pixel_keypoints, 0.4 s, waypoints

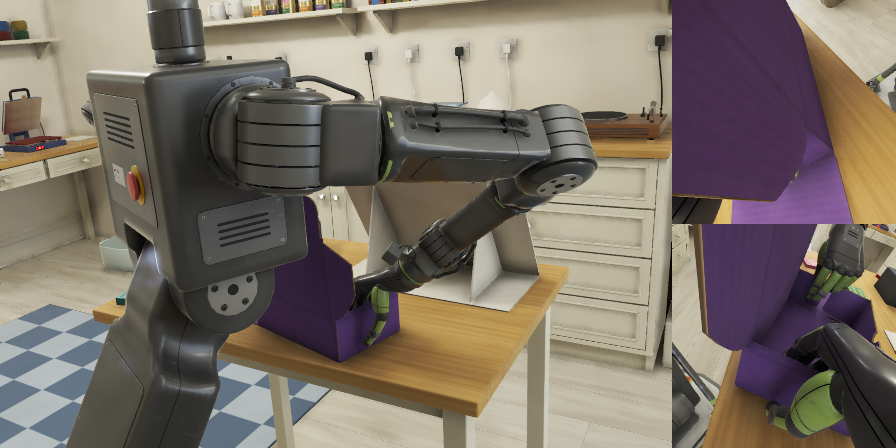R 38 187 1095, -25 96 14, -70 -28 65, 30, tips 14 25 124, 21 71 125, 4 70 126, -13 70 122, -27 72 109. L -125 152 1263, 1 97 26, -85 -13 52, 0, tips 15 -40 123, 20 -52 126, 8 -52 124, -10 -43 56, -22 -42 50. Base. Camera 1335, -8 -95 -29

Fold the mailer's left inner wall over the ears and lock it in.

R551568502526671494508651489t500500500i500498500m500499500r500499500l500500499 L435531502431616503441620501t503473487i499516493m497511494r500501500l500501502 B500500500
